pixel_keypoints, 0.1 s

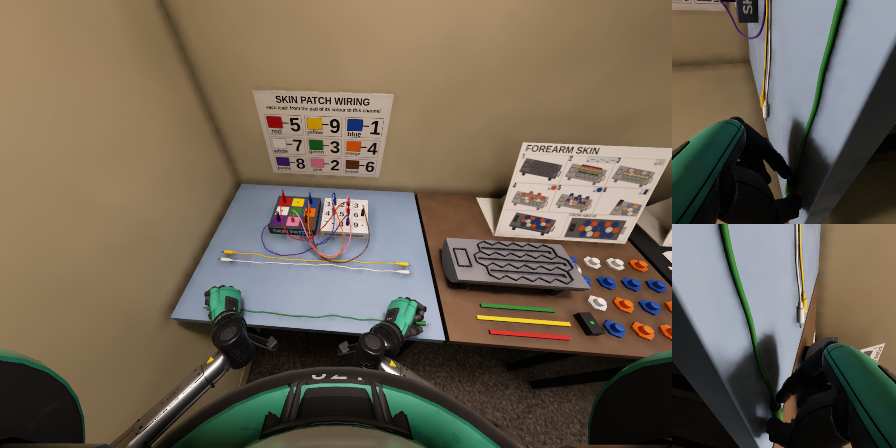R 210 253 578, 77 44 47, 10 -80 60, 7, tips 14 31 124, 15 63 125, 6 44 75, -10 40 66, -21 39 59. L -325 225 602, -77 35 53, -5 80 -60, 7, tips 14 -31 124, 15 -63 126, 7 -44 74, -9 -40 66, -22 -39 59. Base. Head 0 49. Camera 618, 0 -64 -77

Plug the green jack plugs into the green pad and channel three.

R549627503580656499579634507t501499500i500501500m500500500r500500499l500500500 L403613503378629507381619499t501500500i500500500m500501499r500500499l500500500 E500500
